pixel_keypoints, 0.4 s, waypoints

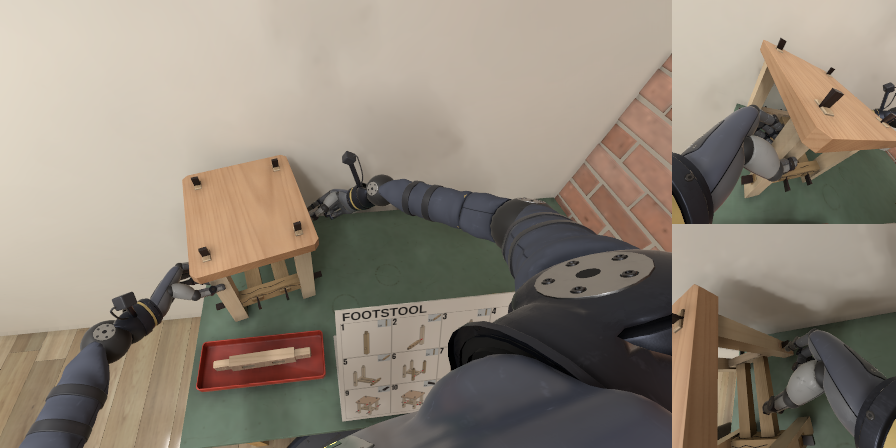R -70 -29 855, -85 50 17, -2 -36 93, 62, tips 15 -7 124, 15 98 126, 6 43 74, -10 40 66, -21 39 60. L -264 120 704, 85 1 53, 35 74 -57, 30, tips 15 -23 124, 21 -68 126, 3 -69 126, -13 -69 122, -28 -64 109. Base. Head -32 52. Camera 834, 0 -62 -79

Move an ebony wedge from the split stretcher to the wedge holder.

R519476519480509516481507487t500525500i500480499m500500500r500500500l500500500 L319586499382589504380569493t505465487i499519494m500510496r500505499 B500500500
